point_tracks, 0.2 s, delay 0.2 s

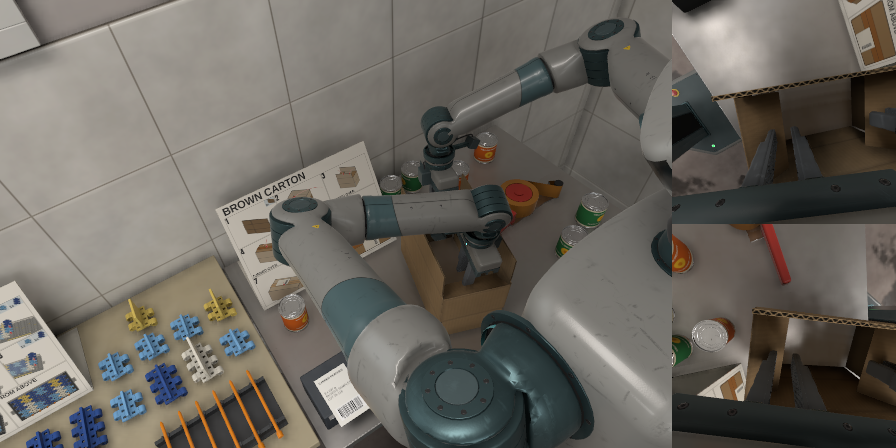R 254 -15 1186, 13 74 66, 19 63 -75, 24. L 292 112 1071, 7 54 84, -22 -81 54, 24. Base. Camera 1077, -10 -65 -76
0: (437.6, 178.3, 1.107)
1: (433.9, 211.6, 1.202)
2: (440.0, 222.6, 1.169)
10: (473.7, 246.2, 0.970)
11: (460.8, 264.4, 1.083)
12: (468.0, 281.3, 1.059)
base: (0.000, 0.000, 0.000)

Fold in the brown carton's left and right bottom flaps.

0: (444.7, 164.8, 1.069)
1: (439.1, 204.0, 1.156)
2: (445.7, 213.9, 1.121)
10: (470.3, 232.0, 0.943)
11: (457.9, 247.0, 1.060)
12: (464.9, 264.6, 1.039)
